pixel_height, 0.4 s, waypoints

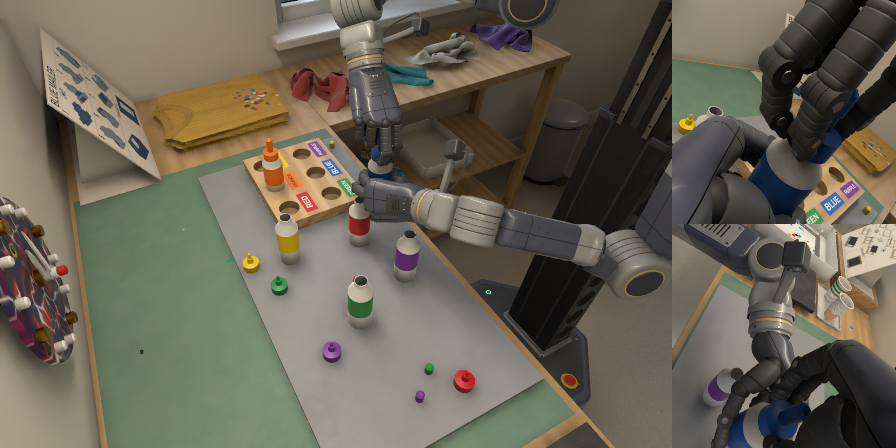R 73 471 642, 1 100 0, 25 0 -97, 24, tips 13 27 124, 24 65 125, 5 67 125, -10 41 58, -21 40 53. L 69 548 660, -10 41 91, 99 4 9, 18, tips 15 -29 123, 24 -60 125, 6 -62 124, -10 -43 56, -22 -42 51. Base. Camera 731, -1 71 70, 100 1 0

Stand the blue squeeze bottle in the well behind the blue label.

R382149261500573500485t506532488i497484494m500485493r500500499l500501499 L373178183500454501485t501488498i499505499m499507497r500501499l500500500 B500500500
